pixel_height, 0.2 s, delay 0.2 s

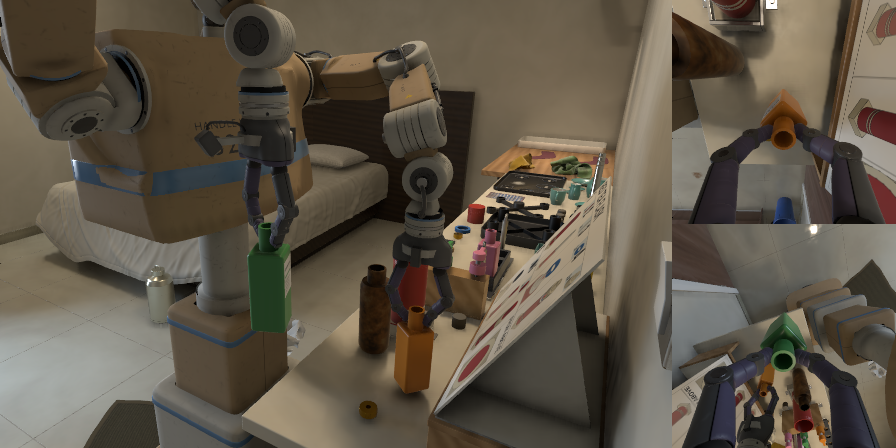R -85 210 560, 0 100 0, -62 0 79, 19, tips 0 -19 145, 0 17 145. L 138 391 661, 0 100 0, 89 0 -45, 19, tips 0 18 145, 0 -18 146. Base. Camera 544, 0 33 94, 100 -1 0

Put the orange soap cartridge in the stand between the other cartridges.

R269231335500499500485t500520491i500472486 L420258255500500500486t500480491i500530485 B500500500
